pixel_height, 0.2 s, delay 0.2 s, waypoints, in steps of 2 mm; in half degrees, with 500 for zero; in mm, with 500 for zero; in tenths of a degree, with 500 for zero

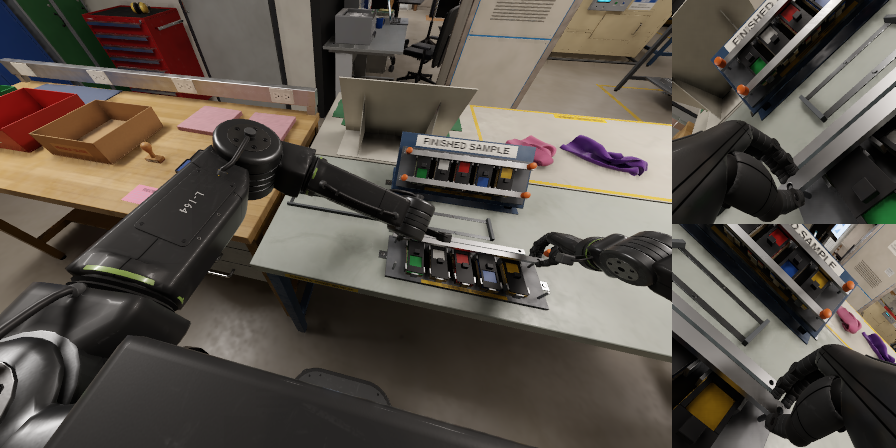R 498 496 276, 0 100 0, 23 0 97, 11, tips 12 27 104, 19 50 105, 4 50 106, -9 36 47, -18 35 43. L 169 496 354, 0 100 0, -23 0 -97, 11, tips 13 -26 105, 20 -49 105, 8 -49 106, -9 -35 47, -18 -35 43. Base. Camera 1427, 0 79 62, 100 0 0

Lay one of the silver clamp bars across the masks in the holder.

R534260460500500500489t503520492i499492497m500490496r500499501l500500500 L397235460501498500489t503478492i498508497m497512494r500499500l501501501 B500500500
